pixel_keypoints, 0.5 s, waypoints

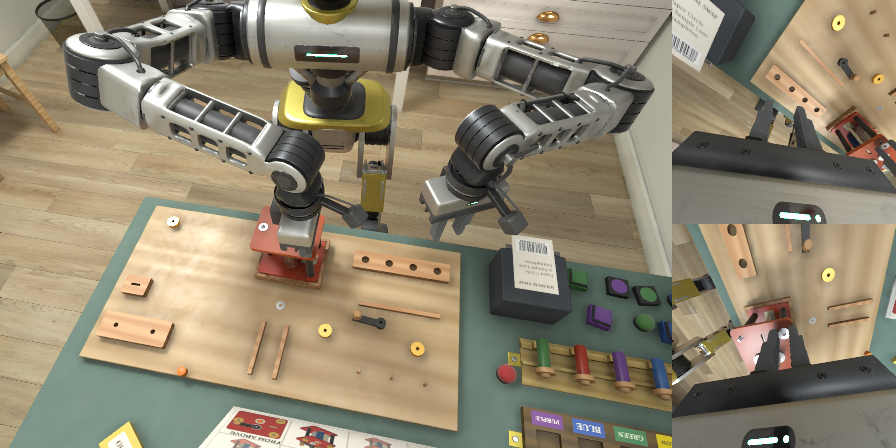R -49 35 675, 1 54 84, -15 83 -53, 15. L 183 8 656, 0 54 84, -96 24 -15, 30. Base. Camera 742, 0 -54 -84

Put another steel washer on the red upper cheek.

R464474514472524509469544515 L630439500 B500500500
